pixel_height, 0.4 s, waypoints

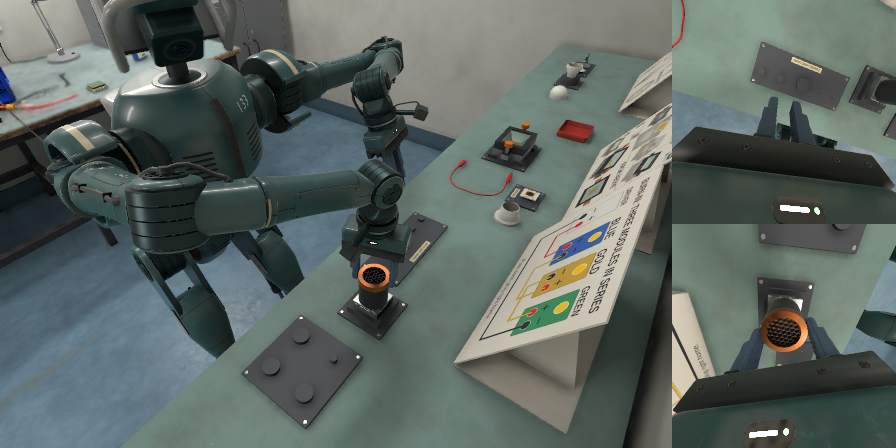R 53 565 495, 0 100 -1, -94 0 34, 59. L 122 513 743, 29 94 -17, -52 0 -85, 18. Base. Camera 671, -2 66 75, 100 3 0

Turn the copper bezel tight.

R373275106500454500515 L397175158 B500500500
